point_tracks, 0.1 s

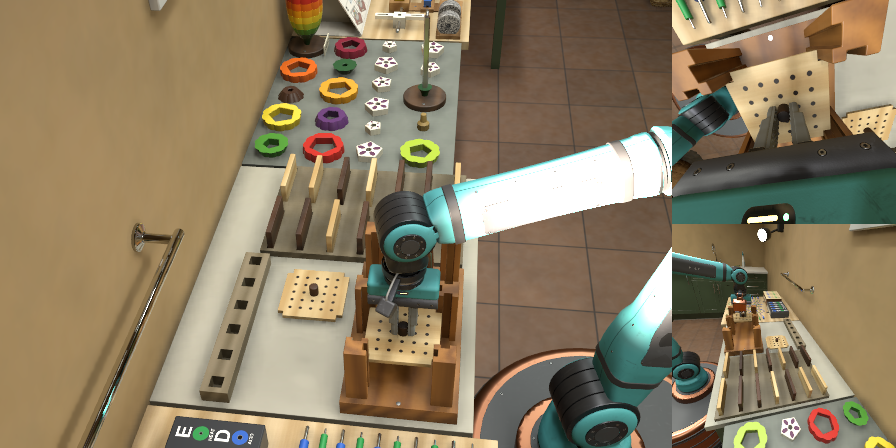R 112 171 1317, 5 75 67, -99 -7 14, 16. Camera 1928, -5 -75 -66
0: (403.0, 275.0, 1.237)
1: (413.2, 326.6, 1.314)
2: (391.3, 324.7, 1.320)

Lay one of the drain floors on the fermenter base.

0: (402.9, 292.5, 1.263)
1: (408.0, 341.6, 1.342)
2: (396.2, 340.5, 1.345)
